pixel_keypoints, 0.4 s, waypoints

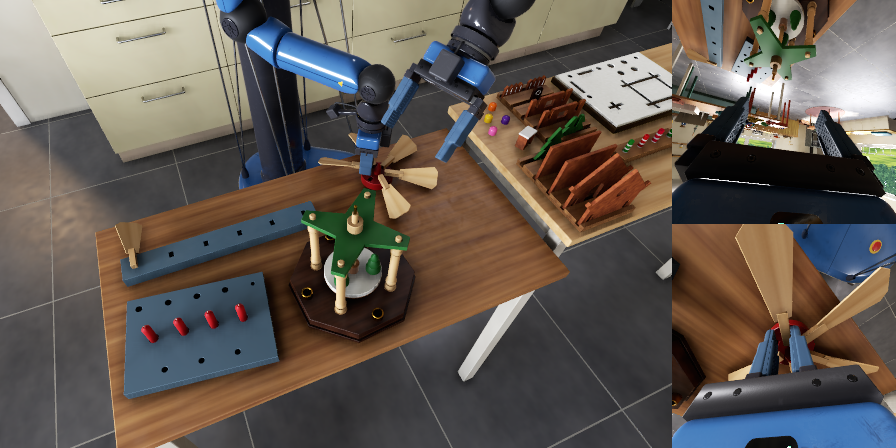R 73 -139 1048, -3 61 79, 19 -77 61, 20. L 119 -131 651, -50 82 29, 69 57 -44, 94. Base. Camera 1512, -1 -61 -79

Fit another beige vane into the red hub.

R532346488528414490531397490 L626254500 B500500500
